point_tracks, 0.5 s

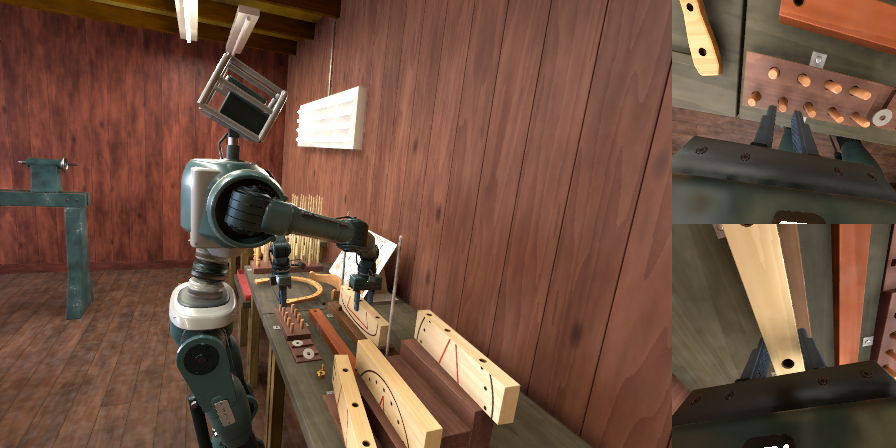R 98 304 1333, -9 98 19, -93 -2 -36, 38. L -201 297 1379, 0 98 21, 34 20 -92, 22. Base. Camera 653, 8 -98 -19
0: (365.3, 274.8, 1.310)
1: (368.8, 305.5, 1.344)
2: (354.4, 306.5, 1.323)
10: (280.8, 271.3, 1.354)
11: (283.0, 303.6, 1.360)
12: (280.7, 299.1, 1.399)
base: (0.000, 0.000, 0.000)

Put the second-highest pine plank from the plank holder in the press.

0: (365.2, 276.8, 1.312)
1: (364.2, 307.7, 1.339)
2: (359.2, 308.1, 1.331)
10: (281.0, 271.5, 1.355)
11: (283.3, 303.7, 1.361)
12: (280.9, 299.3, 1.400)
